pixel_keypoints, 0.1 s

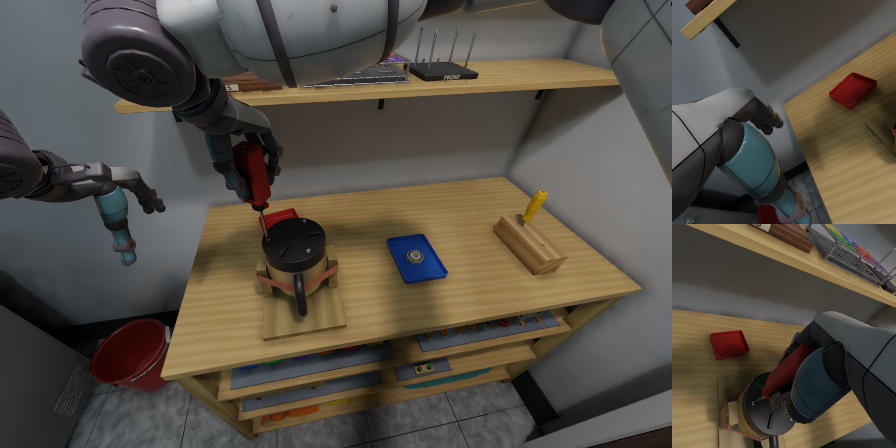R -154 -76 471, -2 75 67, 41 -60 69, 35, tips 21 34 153, 29 89 154, 6 90 154. L -376 8 503, 0 74 67, 18 66 -73, 119, tips 22 14 152, 30 -130 154, 6 -130 154. Base. Head -10 42. Camera 619, 0 -74 -67

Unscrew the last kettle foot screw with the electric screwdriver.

R401341511409449519422432498t504536487i500474492m501487496 L270425502 B500500500 E499500
